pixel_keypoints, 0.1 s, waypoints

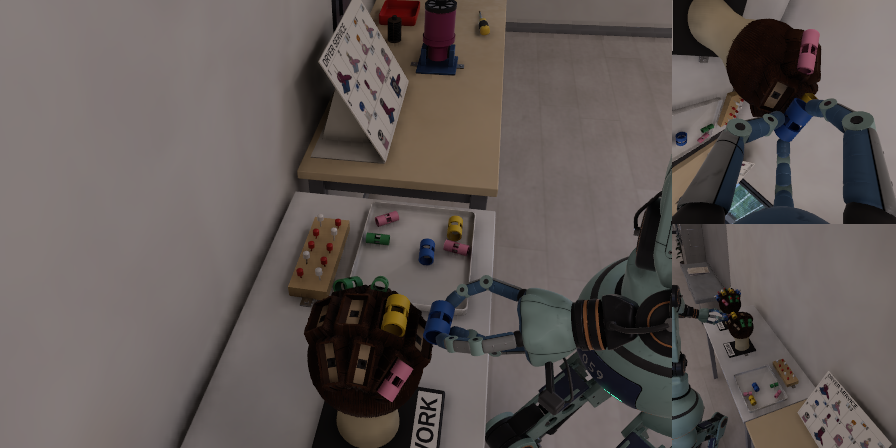R 159 138 790, -85 12 51, -43 -72 -55, 37, tips 0 -8 147, 32 18 147, -31 17 147. Base. Camera 867, -5 -75 -65

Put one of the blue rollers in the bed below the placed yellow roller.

R713657510625675504614646514t500501500i496500499m504499499 B501500500
